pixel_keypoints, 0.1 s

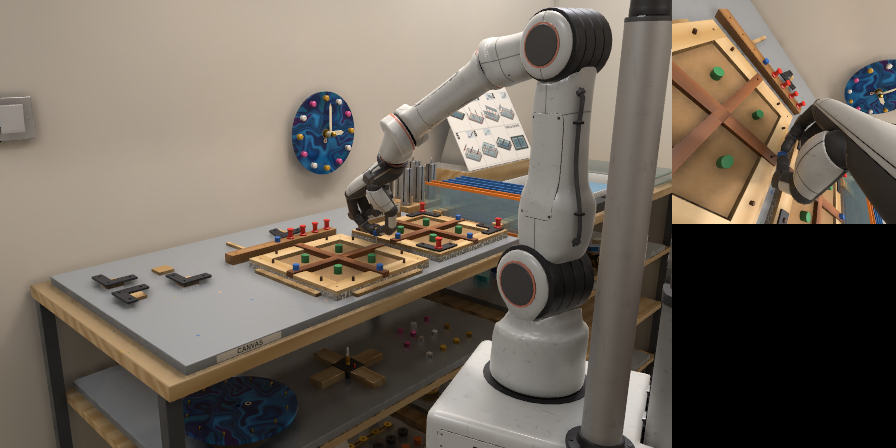R 97 24 1451, 25 87 43, -68 -15 72, 0, tips 24 51 154, 26 80 157, 9 65 89, -14 61 79, -31 59 72. Base. Camera 1312, -1 -96 -26

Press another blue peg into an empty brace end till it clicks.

R529447501543517503538516499t501506498i501496498m500500500r500500500l501500500 B500500500
